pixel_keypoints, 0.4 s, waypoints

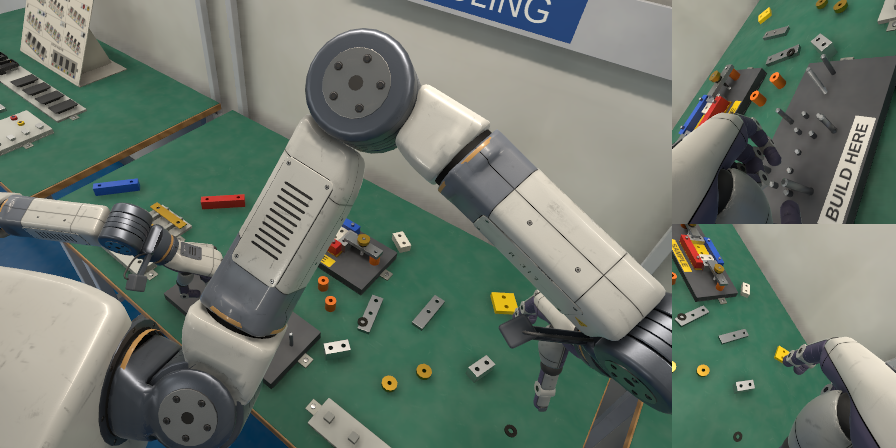R 246 164 571, -4 71 70, 13 -69 71, 96, tips 15 -12 123, 23 106 124, 6 106 125, -10 40 66, -21 39 60. L -251 142 920, 0 71 71, -98 14 -14, 22, tips 17 -21 106, 17 -72 107, 7 -43 71, -10 -41 61, -22 -39 55. Base. Camera 832, 4 -71 -70

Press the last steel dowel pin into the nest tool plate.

R733608501t500500500i500500500m500500500r500500501l500500500 L357559504359619503383613504t500500500i500500500m500500502r500499504l501500503 B500500500
